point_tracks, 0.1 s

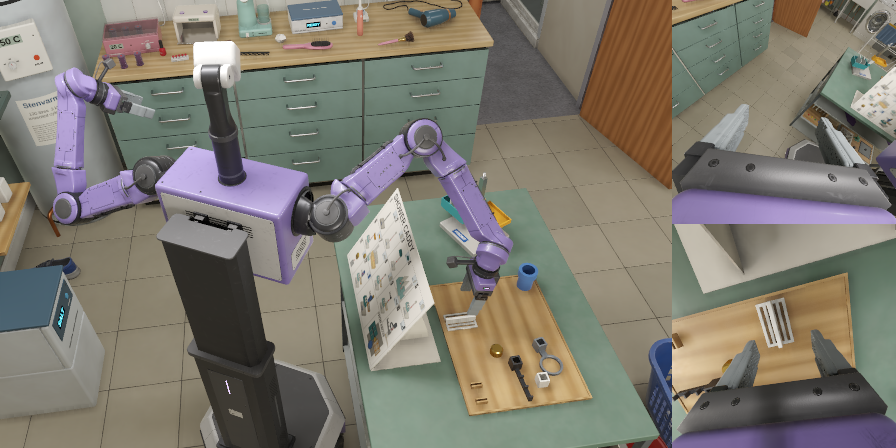R 369 207 1664, -15 70 69, -7 -71 70, 73. L -572 -348 1793, 70 15 70, 55 50 -67, 94. Base. Camera 1419, -3 -71 -70
0: (482.4, 269.9, 1.581)
1: (472.6, 311.8, 1.632)
2: (465.0, 285.1, 1.697)
10: (103.3, 93.7, 1.710)
11: (149.2, 113.0, 1.755)
12: (136.1, 98.8, 1.831)
base: (0.000, 0.000, 0.000)

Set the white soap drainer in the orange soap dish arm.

0: (480.5, 274.7, 1.578)
1: (472.0, 317.1, 1.627)
2: (462.5, 290.5, 1.692)
10: (103.4, 93.7, 1.710)
11: (149.3, 113.0, 1.755)
12: (136.1, 98.8, 1.831)
